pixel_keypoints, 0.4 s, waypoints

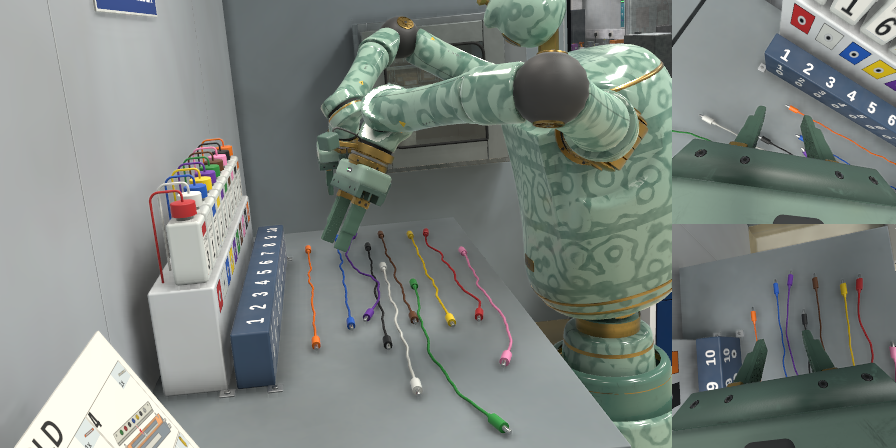R 19 -82 1646, 1 71 70, 99 -12 10, 50. L 0 23 1164, -39 92 6, -34 -21 92, 50. Base. Camera 504, -9 -96 -25

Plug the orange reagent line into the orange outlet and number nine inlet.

R494400524482464522503460523 L512447536480550508500558533 B500500500
